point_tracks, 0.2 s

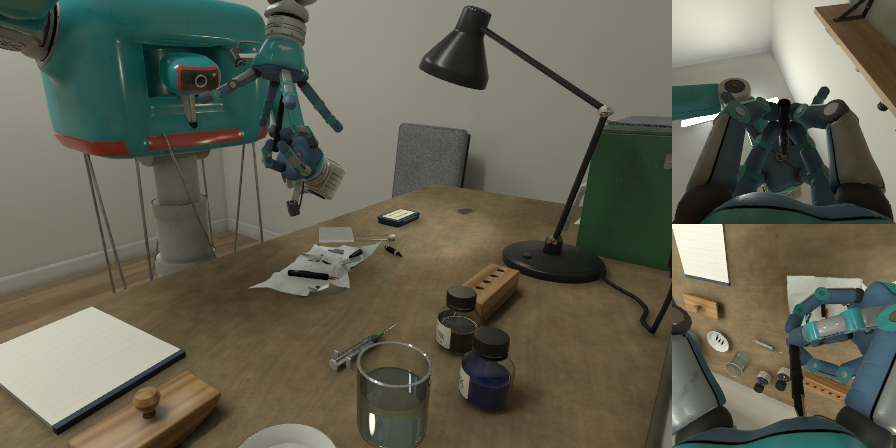R -96 -148 655, -15 99 6, 93 12 34, 126, tips 0 -105 99, 104 0 100, 0 104 100, -104 0 101. L -90 -131 666, -31 -19 -93, 50 80 -33, 11, tips 0 12 121, 12 0 121, 0 -12 121, -12 0 121. Camera 315, -1 -95 -31
0: (282.9, 46.5, 0.647)
1: (223.0, 116.5, 0.630)
2: (317.2, 135.1, 0.680)
3: (0.000, -0.105, 0.099)
4: (0.104, 0.000, 0.100)
5: (0.000, 0.104, 0.100)
6: (-0.104, 0.000, 0.101)
10: (306.2, 163.2, 0.778)
11: (281.9, 146.0, 0.661)
12: (272.9, 131.4, 0.672)
13: (0.000, 0.012, 0.121)
14: (0.012, 0.000, 0.121)
15: (0.000, -0.012, 0.121)
16: (-0.012, 0.000, 0.121)

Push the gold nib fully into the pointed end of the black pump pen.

0: (280.6, 47.0, 0.650)
1: (222.5, 117.6, 0.631)
2: (316.7, 134.4, 0.681)
4: (0.105, 0.000, 0.099)
5: (0.000, 0.105, 0.099)
6: (-0.105, 0.000, 0.099)
10: (306.4, 163.1, 0.778)
11: (280.4, 142.8, 0.663)
12: (274.3, 133.6, 0.670)
13: (0.001, -0.004, 0.110)
14: (-0.010, 0.002, 0.106)
15: (0.006, 0.007, 0.108)
16: (0.007, 0.002, 0.109)
